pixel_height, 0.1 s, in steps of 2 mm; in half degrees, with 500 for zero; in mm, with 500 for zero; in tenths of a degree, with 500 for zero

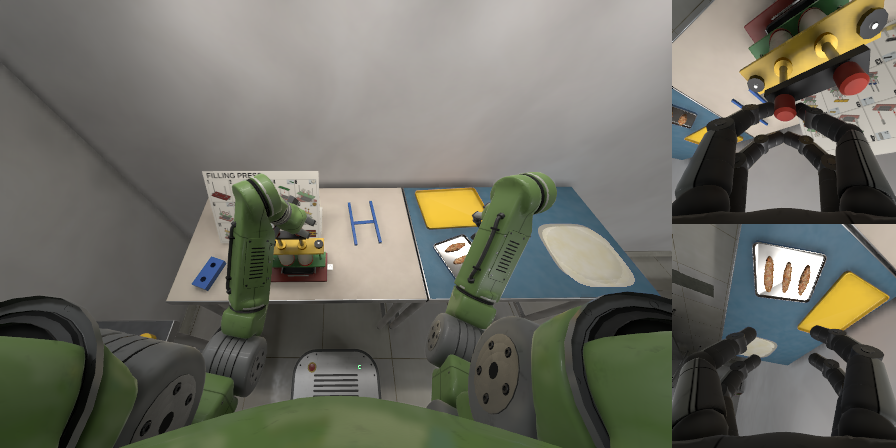R 454 533 342, 43 87 25, -51 0 86, 59, tips 19 -38 146, 18 37 146, -18 38 146, -18 -37 146. L -103 547 369, 18 91 38, -87 -4 49, 18, tips 18 18 147, 18 -17 146, -18 -6 142, -18 6 143. Base. Camera 1673, 0 83 56, 100 0 0

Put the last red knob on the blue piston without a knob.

R495229569500500500501t500500500i500500500m500499500r500500500 L300225560500500500485t500489496i500516494m500506498r500494498 B500500500
